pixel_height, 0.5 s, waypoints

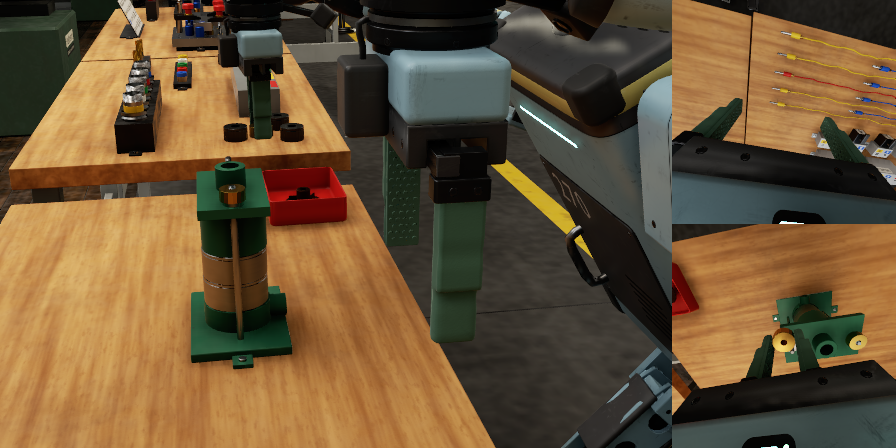R -97 272 1027, 1 100 -1, 23 -1 -97, 29. L 46 190 419, 0 100 0, 13 0 -99, 110. Base. Camera 516, 0 37 93, 100 1 0

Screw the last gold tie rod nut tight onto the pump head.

R225117258500449501492 L423263327500500500500 B500500500
